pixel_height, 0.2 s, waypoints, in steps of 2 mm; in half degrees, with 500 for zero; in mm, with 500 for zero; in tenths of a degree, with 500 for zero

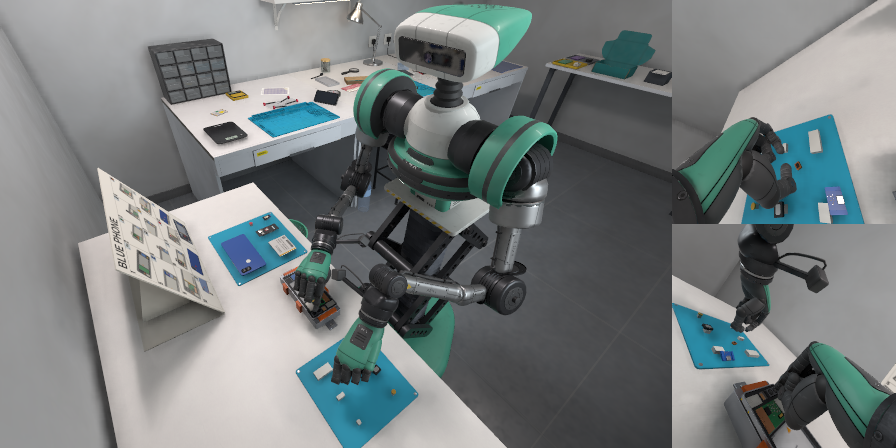R -42 676 468, -14 82 -56, -19 -58 -79, 0, tips 21 44 80, 18 46 124, 6 44 74, -10 40 66, -22 39 60. L 36 687 317, -3 100 -5, 53 6 85, 7, tips 18 -31 107, 18 -63 108, 6 -43 75, -10 -40 66, -22 -39 59. Base. Camera 1527, 1 66 76, 100 -2 0

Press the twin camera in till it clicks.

R314310415t500501500i500502500m500500500r500500500l500500500 L347369420500500500501t499500500i500500499m500500500r500500500l500500500 B500500500
